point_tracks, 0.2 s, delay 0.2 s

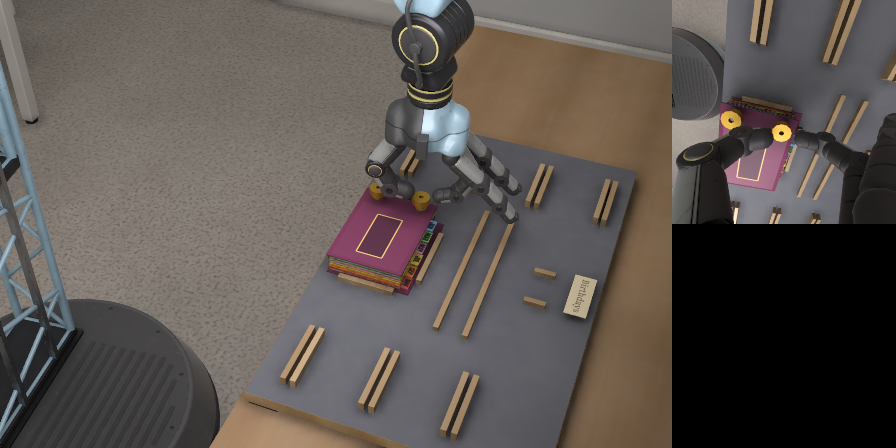R 126 -38 1417, 2 74 68, 98 12 -16, 24, tips 0 -25 158, 30 125 157, 0 23 160, -30 125 157. Camera 1002, -1 -74 -67
0: (426.4, 129.6, 1.336)
1: (407.1, 194.6, 1.421)
2: (437.9, 198.2, 1.414)
3: (0.000, -0.025, 0.158)
4: (0.030, 0.125, 0.157)
5: (0.000, 0.023, 0.160)
6: (-0.030, 0.125, 0.157)

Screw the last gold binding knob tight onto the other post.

0: (425.7, 128.9, 1.337)
1: (410.5, 202.4, 1.408)
2: (433.3, 189.3, 1.428)
3: (0.000, -0.026, 0.158)
6: (-0.030, 0.124, 0.158)
